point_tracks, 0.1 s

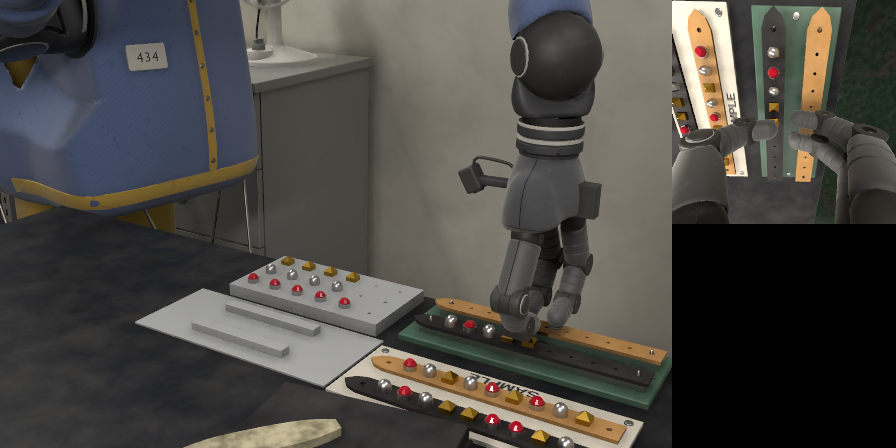R 196 101 816, 0 95 32, 59 -26 77, 14, tips 0 -19 158, 15 17 160, -15 17 160. Base. Camera 396, 0 -95 -32
0: (543.2, 209.4, 0.778)
1: (527.0, 331.6, 0.804)
2: (540.8, 319.4, 0.829)
3: (0.000, -0.019, 0.158)
4: (0.015, 0.017, 0.160)
5: (-0.015, 0.017, 0.160)
base: (0.000, 0.000, 0.000)

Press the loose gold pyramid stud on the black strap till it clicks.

0: (539.8, 227.5, 0.778)
1: (523.7, 349.0, 0.804)
2: (537.6, 336.2, 0.830)
